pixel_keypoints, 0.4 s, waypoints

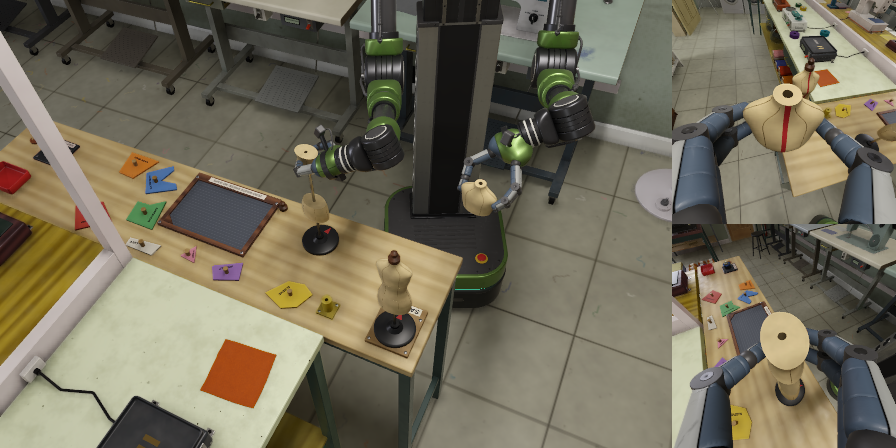R -66 -155 1436, -50 -15 86, 76 -55 35, 32, tips 0 -24 144, 12 25 146, -12 25 146. L 301 -61 1260, -54 84 5, -72 -50 48, 67, tips 0 42 145, 12 -43 146, -12 -41 146. Base. Camera 1338, -8 -63 -78

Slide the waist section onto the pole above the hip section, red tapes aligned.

R497412508466414510478402506t500529488i500472489m500471488 L674382500628442497657467503t500482497i500516498m500515498 B500500500
